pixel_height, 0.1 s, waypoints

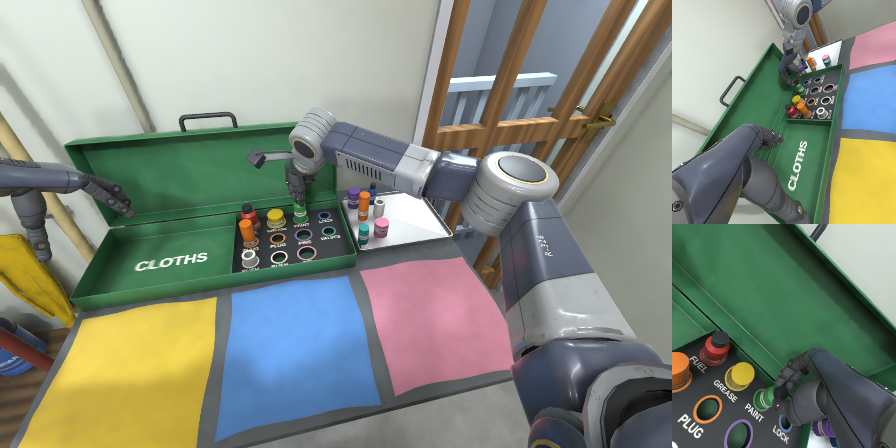R -90 410 545, 0 100 0, -37 0 93, 11, tips 15 34 125, 24 61 125, 6 60 125, -10 43 56, -22 41 51. L -386 298 313, 0 100 0, -55 0 -84, 96, tips 15 12 123, 21 -106 124, 4 -106 125, -13 -107 122, -28 -104 102. Base. Head -12 42. Camera 500, 0 67 74, 100 0 0

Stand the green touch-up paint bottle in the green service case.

R298199083500500500489t502516495i499493497m500492497r500500500l501499501 L087229202501499500500 B500499500 E500501
